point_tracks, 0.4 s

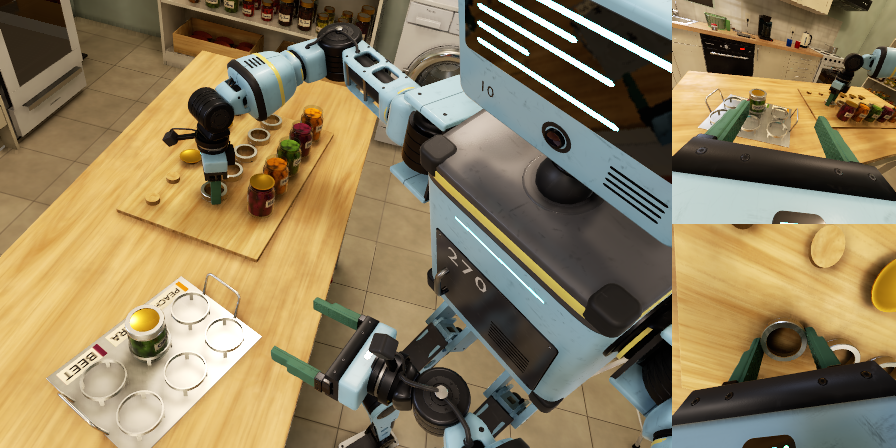R -278 -80 1102, -15 70 70, -29 -71 65, 59. L -48 149 679, -85 -34 39, 52 -54 66, 92. Base. Camera 786, 16 -70 -70
0: (211.5, 145.4, 1.018)
1: (215.3, 199.7, 1.077)
2: (211.0, 177.0, 1.128)
10: (376.4, 368.4, 0.632)
11: (322.3, 303.1, 0.716)
12: (277.0, 357.6, 0.642)
base: (0.000, 0.000, 0.000)

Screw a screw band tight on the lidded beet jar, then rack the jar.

0: (212.1, 134.1, 0.997)
1: (216.4, 188.6, 1.059)
2: (211.2, 168.8, 1.103)
